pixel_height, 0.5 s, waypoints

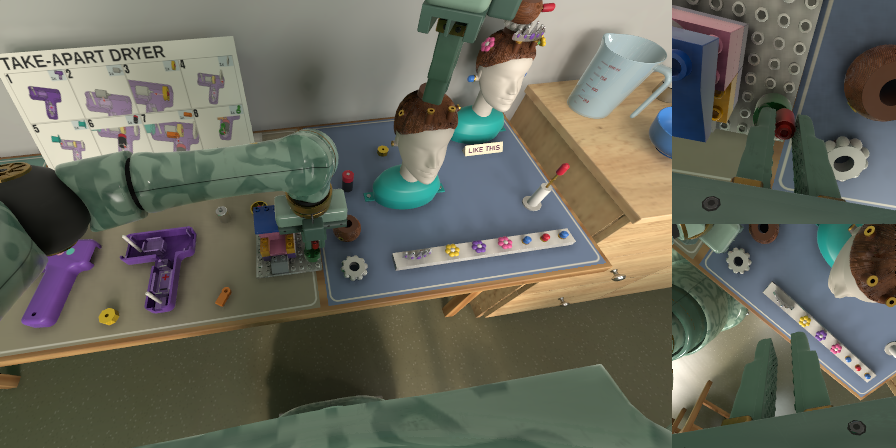R 111 195 305, 1 100 0, 43 0 90, 13. L -40 496 279, 0 100 -1, 99 0 14, 14. Base. Head -9 57. Camera 547, 0 84 54, 100 0 0

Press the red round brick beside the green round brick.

R436086350500500501500 L314242043501500500486 B500499500
